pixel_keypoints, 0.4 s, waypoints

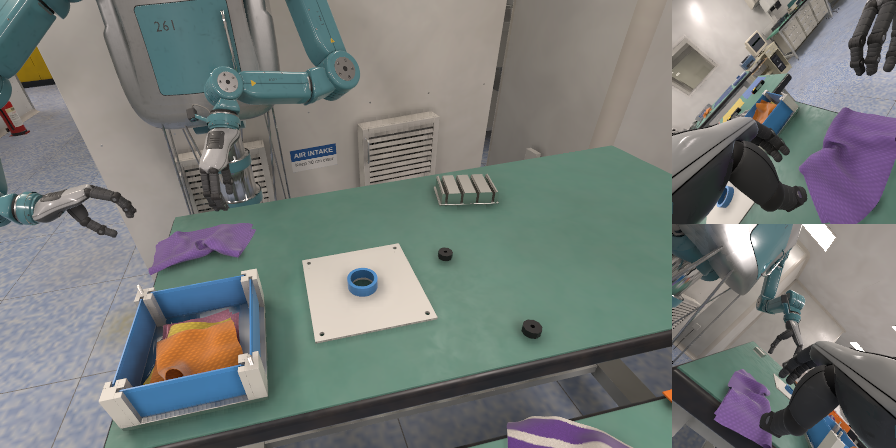R -458 -6 786, 69 53 49, 70 -64 -31, 55, tips 15 12 124, 21 82 126, 4 82 125. L -237 -58 787, 8 82 57, 8 -58 81, 50, tips 15 -15 124, 21 -79 125, 4 -79 125. Base. Camera 503, -8 -81 -57

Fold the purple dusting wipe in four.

R235474533284533529301504532t500500500i500500500 L378408533398469533388497529t500500500
